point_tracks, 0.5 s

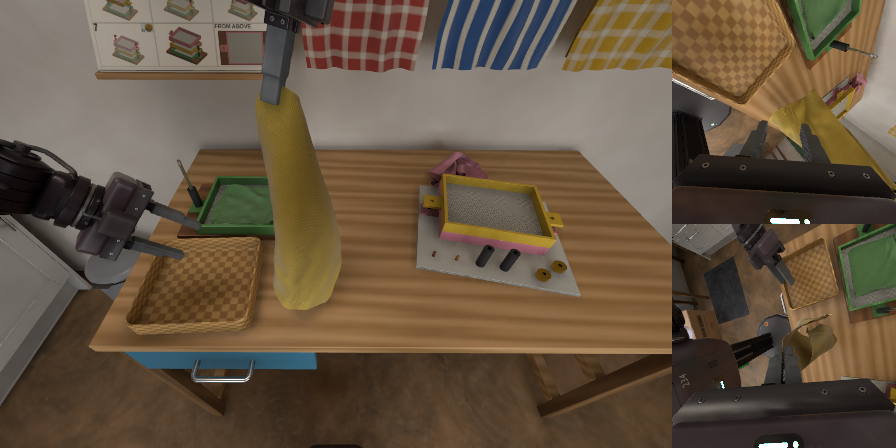R -72 -150 335, -26 83 49, 17 -47 87, 2. L -248 23 479, 64 36 68, 50 -87 -1, 45. Base. Head 0 47. Camera 594, 0 -68 -73
0: (291.5, -44.6, 0.275)
1: (268.4, 91.3, 0.325)
2: (275.2, 89.8, 0.344)
10: (94.4, 208.1, 0.398)
11: (192.5, 219.9, 0.479)
12: (172.7, 254.7, 0.479)
base: (0.000, 0.000, 0.000)
head: (-0.001, 0.820)

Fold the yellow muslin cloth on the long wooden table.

0: (318.0, -2.5, 0.297)
1: (296.1, 119.1, 0.352)
2: (299.1, 115.5, 0.369)
10: (94.3, 208.1, 0.398)
11: (192.4, 219.9, 0.479)
12: (172.6, 254.7, 0.479)
